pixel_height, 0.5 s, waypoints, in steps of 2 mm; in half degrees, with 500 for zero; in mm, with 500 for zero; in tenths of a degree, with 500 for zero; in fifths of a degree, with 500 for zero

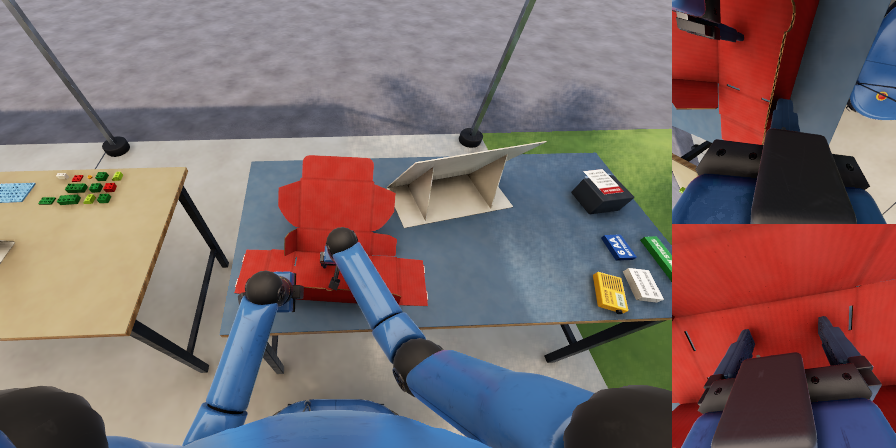R 17 836 454, 1 97 26, 100 0 -5, 93. L -115 787 335, 14 93 35, 0 35 -94, 0. Base. Head 0 54. Camera 1634, 0 81 59, 100 0 0

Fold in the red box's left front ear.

R341266393499499499501 L276308411504494486500 B500500500 E501500
